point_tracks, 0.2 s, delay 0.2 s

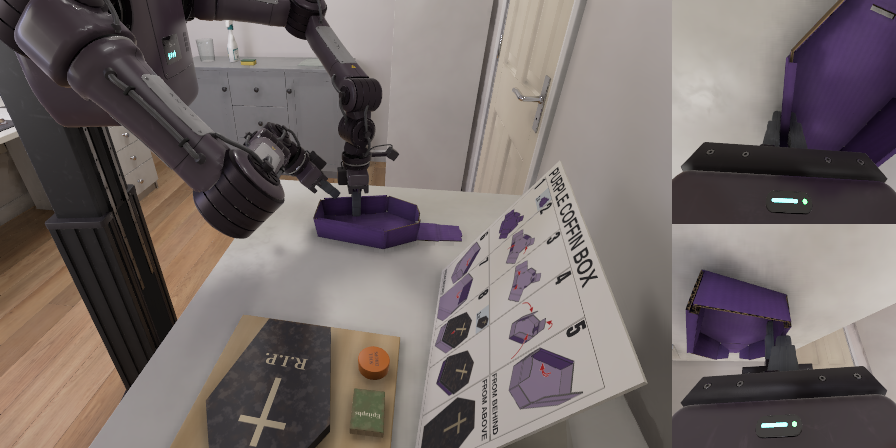R -5 -78 968, 64 47 61, -37 -50 78, 0. L 51 -36 998, 2 85 52, 6 52 -85, 9. Base. Camera 1320, -2 -84 -54
0: (298.7, 164.3, 0.896)
1: (334.4, 193.2, 0.961)
2: (331.4, 189.6, 0.976)
10: (355.3, 164.7, 0.935)
11: (355.6, 211.5, 0.986)
12: (354.4, 205.8, 1.011)
base: (0.000, 0.000, 0.000)

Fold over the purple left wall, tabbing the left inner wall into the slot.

0: (300.1, 169.3, 0.900)
1: (335.0, 198.8, 0.964)
2: (332.0, 195.2, 0.980)
10: (355.1, 165.0, 0.936)
11: (355.6, 213.0, 0.982)
12: (353.8, 204.4, 1.018)
